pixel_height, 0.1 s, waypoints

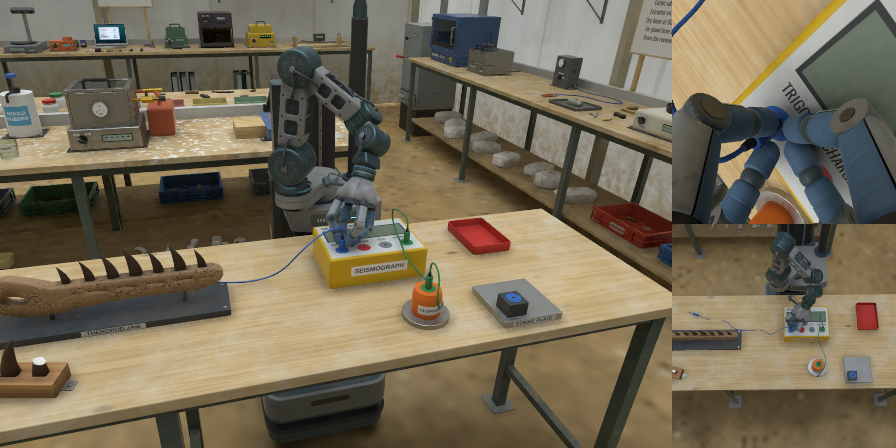R 34 589 1104, -25 86 -45, 90 38 21, 14, tips 0 -19 155, 12 0 154, 0 13 154, -18 0 155. Base. Camera 695, 1 44 90, 100 -1 0

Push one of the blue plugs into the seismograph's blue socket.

R345238110501500500529t500484503i521500504m500521503r483500504 B500500500
